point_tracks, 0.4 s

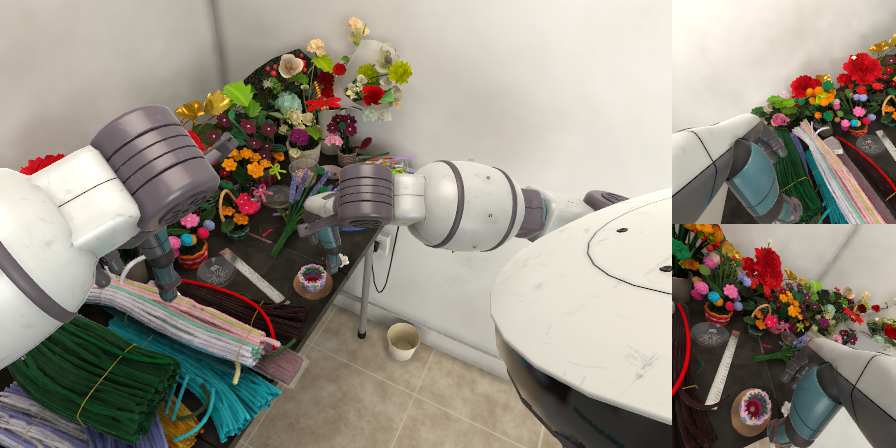R -23 51 922, -2 73 69, -37 -64 67, 64, tips 22 16 153, 30 100 154, 5 100 154. L -255 69 604, -1 73 68, 92 28 -28, 71, tips 21 -12 153, 30 -103 155, 5 -103 155. Camera 750, 1 -73 -68
0: (323.4, 202.5, 0.840)
1: (331.1, 263.8, 0.895)
2: (315.9, 234.8, 0.950)
3: (0.022, 0.016, 0.153)
4: (0.030, 0.100, 0.154)
5: (0.005, 0.100, 0.154)
10: (105.8, 206.1, 0.522)
11: (164.8, 287.8, 0.592)
12: (108.1, 266.0, 0.617)
13: (0.021, -0.012, 0.153)
14: (0.030, -0.103, 0.155)
15: (0.005, -0.103, 0.155)

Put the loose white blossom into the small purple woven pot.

0: (343.5, 193.9, 0.867)
1: (348.7, 252.0, 0.925)
2: (335.0, 228.2, 0.973)
3: (0.022, 0.023, 0.153)
4: (0.030, 0.095, 0.154)
5: (0.007, 0.096, 0.154)
10: (105.9, 206.0, 0.522)
11: (164.8, 287.7, 0.592)
12: (108.1, 265.9, 0.617)
13: (0.022, -0.012, 0.153)
15: (0.005, -0.104, 0.154)
